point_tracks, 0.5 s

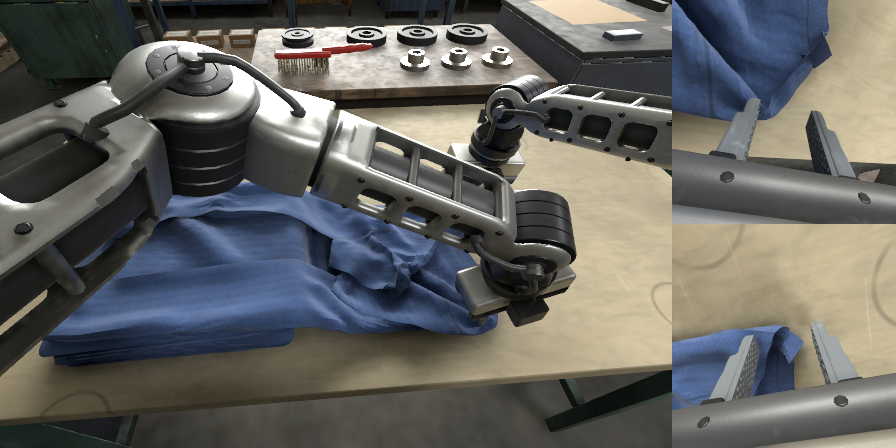R 235 -41 601, -6 59 80, 100 0 7, 50. L 230 120 446, 29 54 79, 94 -34 -11, 45. Base. Head 0 49. Camera 1255, 0 -66 -75
0: (487.0, 152.3, 0.505)
1: (440.9, 201.0, 0.599)
2: (476.8, 201.4, 0.603)
10: (512.4, 272.9, 0.350)
11: (522.0, 301.0, 0.442)
12: (476.1, 315.2, 0.449)
base: (0.000, 0.000, 0.000)
head: (0.000, 0.850)

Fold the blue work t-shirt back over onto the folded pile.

0: (482.2, 160.0, 0.516)
1: (439.9, 206.6, 0.610)
2: (471.1, 206.8, 0.614)
10: (505.5, 280.7, 0.363)
11: (514.5, 306.9, 0.455)
12: (473.4, 319.6, 0.461)
